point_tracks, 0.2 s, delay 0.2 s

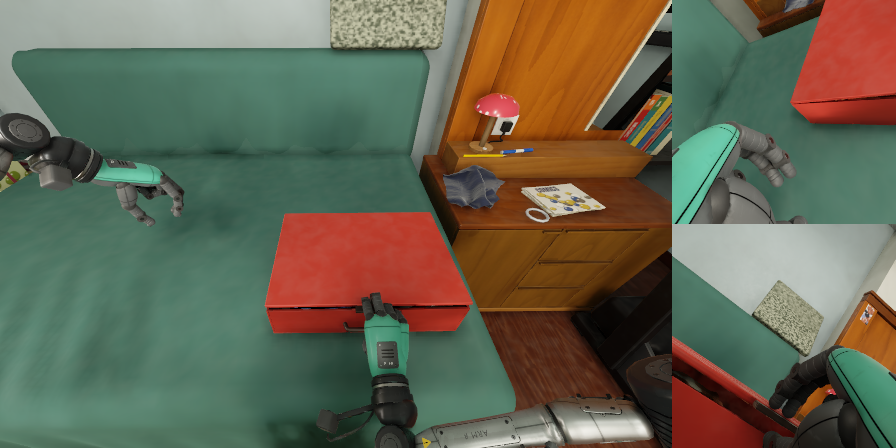R 69 179 542, -1 -18 98, -1 -98 -18, 19, tips 15 30 124, 24 64 126, 7 64 125, -10 40 66, -21 39 60. L -360 -20 543, 0 73 69, -73 47 -50, 34, tips 15 -23 125, 24 -71 125, 7 -72 126, -10 -40 66, -22 -39 59. Base. Head 0 27. Camera 623, 0 -73 -68
0: (378.9, 346.8, 0.424)
1: (368.4, 317.9, 0.546)
2: (368.6, 300.7, 0.539)
3: (0.015, 0.030, 0.124)
4: (0.024, 0.064, 0.126)
5: (0.007, 0.064, 0.125)
6: (-0.010, 0.040, 0.066)
7: (-0.021, 0.039, 0.060)
10: (130.4, 162.2, 0.460)
11: (147.3, 219.6, 0.529)
12: (174.7, 207.8, 0.556)
13: (0.015, -0.023, 0.125)
14: (0.024, -0.071, 0.125)
15: (0.007, -0.072, 0.126)
16: (-0.010, -0.040, 0.066)
17: (-0.022, -0.039, 0.059)
base: (0.000, 0.000, 0.000)
head: (-0.001, 0.479)

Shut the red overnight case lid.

0: (378.5, 348.2, 0.428)
1: (368.1, 319.3, 0.550)
2: (368.3, 302.3, 0.543)
4: (0.024, 0.064, 0.125)
5: (0.006, 0.064, 0.125)
6: (-0.010, 0.040, 0.065)
7: (-0.021, 0.039, 0.059)
10: (130.4, 162.2, 0.460)
11: (147.2, 219.5, 0.529)
12: (174.7, 207.8, 0.556)
16: (-0.010, -0.041, 0.065)
17: (-0.021, -0.039, 0.059)
